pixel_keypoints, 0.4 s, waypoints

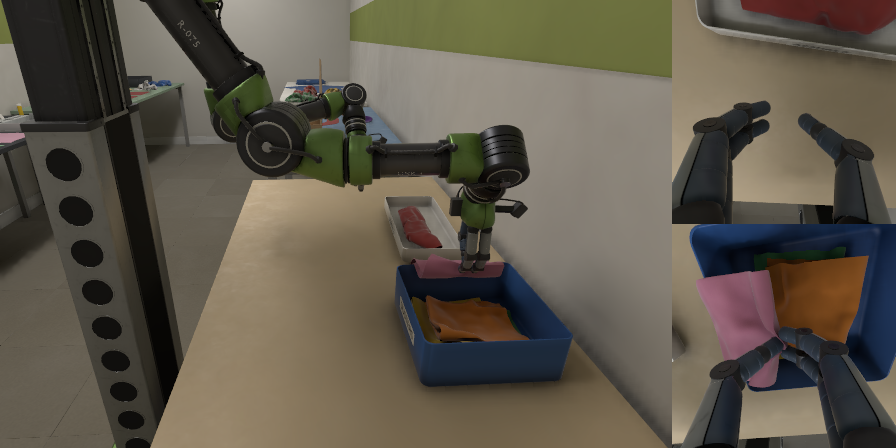R 248 76 797, 0 92 40, 2 40 -92, 0, tips 0 -9 145, 12 3 146, -12 2 146. L 70 -119 1241, 9 91 41, 6 40 -91, 31, tips 0 25 146, 12 -23 146, -12 -23 147. Base. Camera 524, 0 -91 -40

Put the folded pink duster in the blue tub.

R650499437639587442641596441t500527484i500478488m500479488 Lt500500500i500500500m500500500 B500500500
